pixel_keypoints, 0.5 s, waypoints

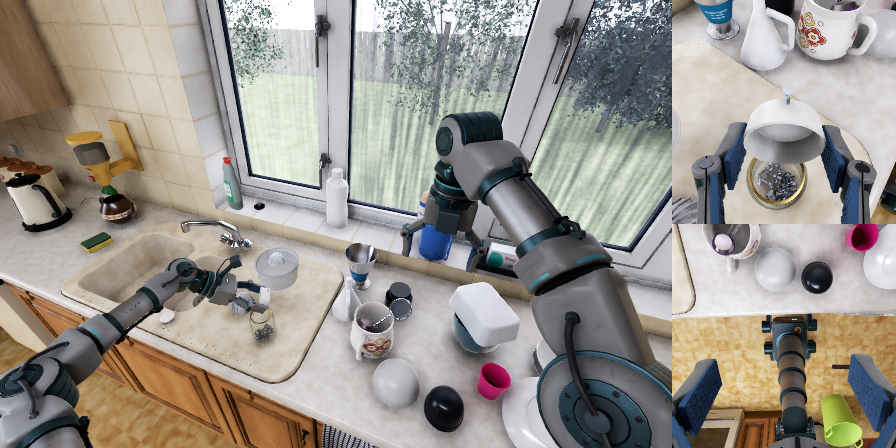R 177 63 546, 0 82 58, 93 21 -30, 96. L -207 207 861, 78 38 50, 23 56 -79, 58. Base. Camera 832, 0 -82 -58

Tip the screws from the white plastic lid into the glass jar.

R614465500 L417590506457626502456598495 B500537544
